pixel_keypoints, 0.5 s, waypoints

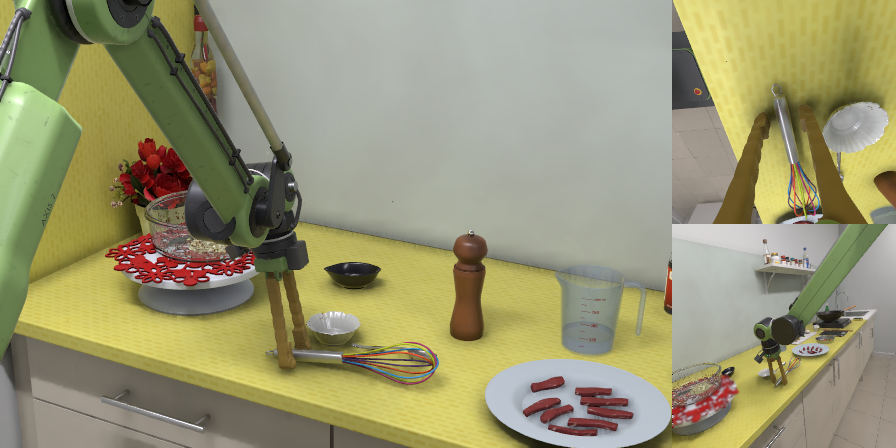R -63 191 1643, 17 95 27, 37 -32 87, 42. Camera 1631, 0 -94 -34

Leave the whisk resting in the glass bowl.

R443576500455692510461684489
